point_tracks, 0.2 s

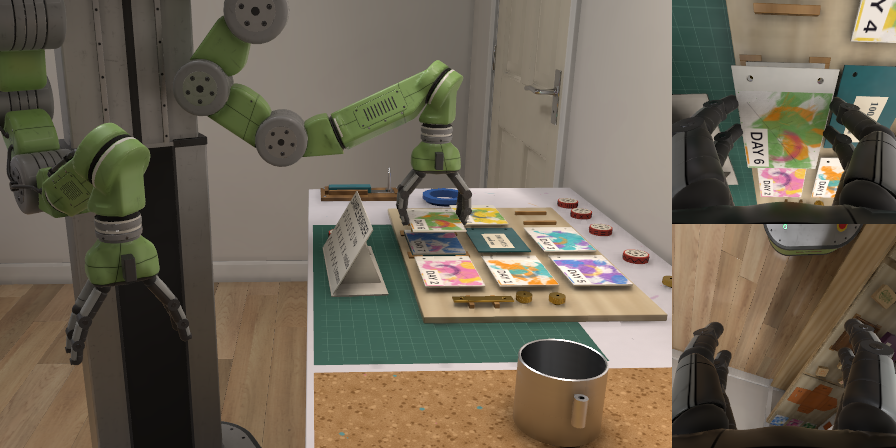R -287 158 1004, 0 95 31, 88 -14 45, 126, tips 18 -74 147, 18 74 147, -18 74 147, -18 -74 147. L 191 -17 1424, 0 95 31, 100 -1 3, 96, tips 18 56 147, 18 -56 147, -18 -56 147, -18 55 147. Base. Camera 490, 0 -95 -31
0: (120.5, 255.6, 0.967)
1: (73.2, 348.4, 0.972)
2: (179.8, 325.8, 1.037)
3: (0.018, -0.074, 0.147)
4: (0.018, 0.074, 0.147)
5: (-0.018, 0.074, 0.147)
6: (-0.018, -0.074, 0.147)
10: (434.6, 154.6, 1.387)
11: (461.4, 214.1, 1.426)
12: (402.8, 214.8, 1.422)
13: (0.018, 0.056, 0.147)
14: (0.018, -0.056, 0.147)
15: (-0.018, -0.056, 0.147)
16: (-0.018, 0.055, 0.147)
base: (0.000, 0.000, 0.000)

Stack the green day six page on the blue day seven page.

0: (120.6, 255.5, 0.967)
1: (73.4, 348.3, 0.972)
2: (179.9, 325.7, 1.037)
10: (434.8, 157.9, 1.390)
11: (457.6, 217.3, 1.429)
12: (406.8, 218.0, 1.425)
13: (0.018, 0.049, 0.148)
14: (0.018, -0.044, 0.147)
15: (-0.018, -0.042, 0.147)
16: (-0.018, 0.040, 0.147)
